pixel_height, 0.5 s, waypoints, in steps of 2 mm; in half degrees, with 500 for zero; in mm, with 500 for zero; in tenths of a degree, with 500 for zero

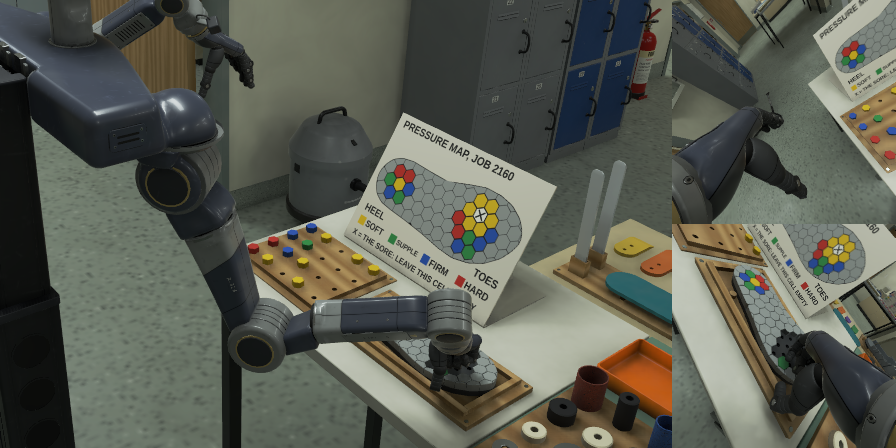R 233 956 1179, 0 100 0, 32 0 95, 22, tips 17 22 106, 16 74 111, 6 43 74, -10 40 66, -21 39 60. L -190 676 1750, 0 100 0, -76 0 -64, 96, tips 15 12 123, 21 -106 124, 4 -106 125, -13 -107 122, -28 -104 102. Base. Camera 1846, 3 49 87, 100 -6 0

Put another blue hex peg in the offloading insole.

R383312452499499500501t500500500i501498496m500500500r500500500l500500500 L225086585500500500500 B500500500
